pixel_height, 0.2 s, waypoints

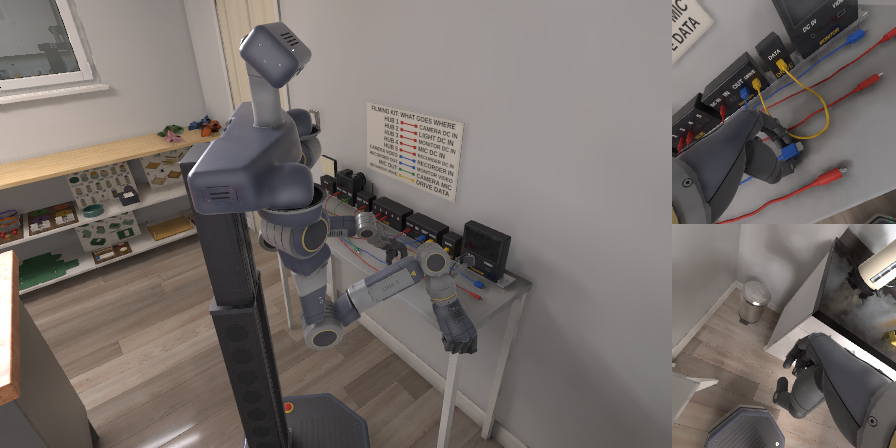R 252 726 661, -5 97 22, 51 21 -83, 6, tips 17 32 106, 18 62 108, 6 43 74, -10 40 66, -22 39 59. L 176 820 1105, 5 100 -6, -81 0 -59, 22, tips 15 -28 124, 23 -66 125, 6 -65 125, -10 -40 66, -21 -39 60. Base. Camera 835, -2 49 87, 100 5 0

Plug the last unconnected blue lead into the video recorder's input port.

R453342109500500500499t499500500i500500500m500500500r500500499l500500500 L396267014500500500499t500499500i501502500m500501500r500500500l500500500 B500500500
